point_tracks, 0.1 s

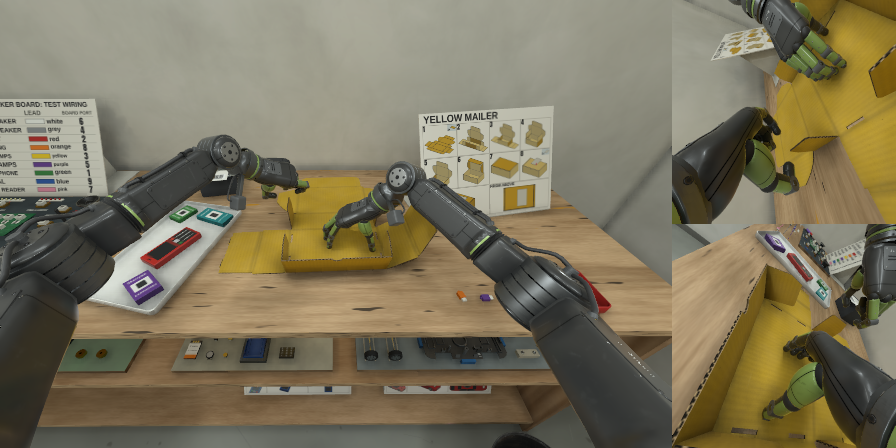R 36 54 664, -2 76 64, -99 -11 11, 94, tips 14 -9 124, 21 99 126, 4 100 124, -13 100 122, -28 99 105. L -134 -78 704, -5 34 94, -98 18 -12, 29, tips 16 -16 107, 16 -78 107, 6 -44 74, -10 -40 66, -21 -39 60. Base. Head 0 39. Camera 474, 0 -78 -63
0: (351.7, 206.4, 0.587)
1: (371.5, 247.2, 0.658)
2: (327.0, 241.8, 0.670)
3: (0.014, -0.009, 0.124)
4: (0.021, 0.099, 0.126)
5: (0.004, 0.100, 0.124)
6: (-0.013, 0.100, 0.122)
7: (-0.028, 0.099, 0.105)
10: (278.6, 170.6, 0.592)
11: (276.1, 195.7, 0.701)
12: (294.3, 192.6, 0.707)
13: (0.016, -0.016, 0.107)
14: (0.016, -0.078, 0.107)
15: (0.006, -0.044, 0.074)
16: (-0.010, -0.040, 0.066)
17: (-0.021, -0.039, 0.060)
base: (0.000, 0.000, 0.000)
head: (0.002, 0.679)

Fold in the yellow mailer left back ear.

0: (351.5, 214.3, 0.600)
1: (371.4, 253.6, 0.669)
2: (328.9, 249.1, 0.682)
3: (0.015, -0.006, 0.125)
4: (0.021, 0.099, 0.125)
5: (0.004, 0.100, 0.125)
7: (-0.028, 0.100, 0.105)
10: (279.3, 173.6, 0.599)
11: (277.6, 195.2, 0.712)
12: (295.7, 193.9, 0.715)
16: (-0.010, -0.040, 0.067)
head: (0.004, 0.682)
